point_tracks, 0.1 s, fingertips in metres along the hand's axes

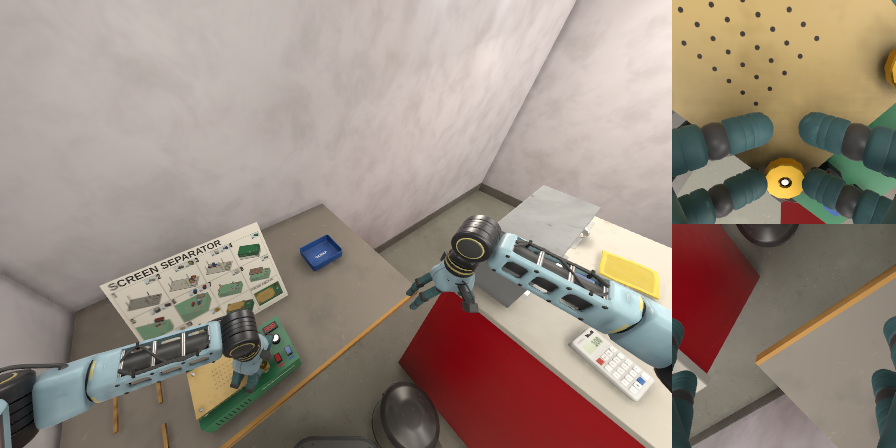R 257 187 562, 0 73 68, -100 0 0, 112, tips 19 -66 131, 19 66 131, -19 66 131, -19 -66 131. L -212 374 596, -9 72 69, 19 -67 72, 11, tips 19 15 107, 19 -13 106, -19 -17 108, -19 18 109. Base. Head 0 43. Camera 776, 0 -73 -68
0: (454.9, 269.4, 0.480)
1: (463.7, 297.4, 0.562)
2: (411.2, 297.6, 0.562)
3 thumb: (0.019, -0.066, 0.131)
4 index: (0.019, 0.066, 0.131)
5 middle: (-0.019, 0.066, 0.131)
6 ring: (-0.019, -0.066, 0.131)
10: (247.6, 348.6, 0.514)
11: (258.1, 357.2, 0.608)
12: (252.8, 370.3, 0.585)
13 thumb: (0.019, 0.015, 0.107)
14 index: (0.019, -0.013, 0.106)
15 middle: (-0.019, -0.017, 0.108)
16 ring: (-0.019, 0.018, 0.109)
base: (0.000, 0.000, 0.000)
head: (0.000, 0.751)

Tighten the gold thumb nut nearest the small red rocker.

0: (455.0, 269.4, 0.479)
1: (463.7, 297.4, 0.562)
2: (411.2, 297.6, 0.562)
10: (247.8, 349.0, 0.513)
11: (258.9, 356.9, 0.608)
12: (252.9, 369.7, 0.586)
13 thumb: (0.019, 0.014, 0.107)
15 middle: (-0.019, -0.013, 0.106)
16 ring: (-0.019, 0.013, 0.106)
